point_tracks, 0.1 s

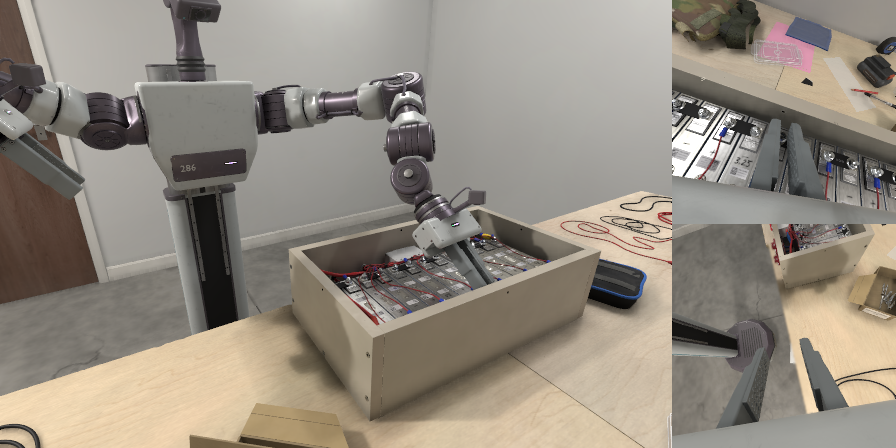R -361 -49 510, 52 63 57, 49 32 -81, 40. L 244 106 589, 46 81 -37, -82 23 -52, 11. Camera 443, -1 -93 -38
0: (-15.3, 119.7, 0.441)
1: (78.3, 182.9, 0.534)
2: (75.0, 193.5, 0.485)
10: (443.9, 228.0, 0.634)
11: (480.3, 291.4, 0.581)
12: (491.9, 285.3, 0.597)

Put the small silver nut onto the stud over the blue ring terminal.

0: (-15.3, 119.6, 0.441)
1: (78.3, 182.8, 0.534)
2: (75.0, 193.4, 0.485)
10: (443.9, 228.4, 0.634)
11: (482.4, 290.8, 0.584)
12: (489.9, 286.9, 0.594)
